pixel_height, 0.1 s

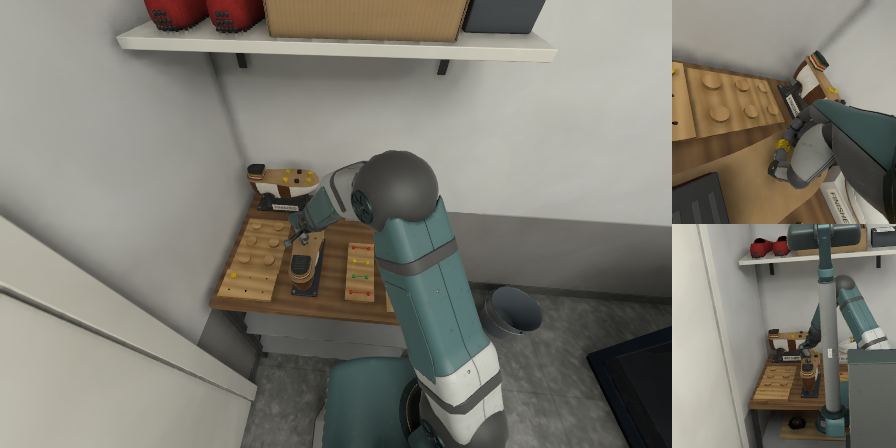R -119 687 516, 0 100 0, -50 0 86, 6, tips 18 31 106, 18 62 108, 6 43 75. Base. Head 5 50. Camera 813, 0 77 64, 100 0 0

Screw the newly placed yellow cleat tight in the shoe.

R299237126500500500506t495496500i505503500m500501503 E500500
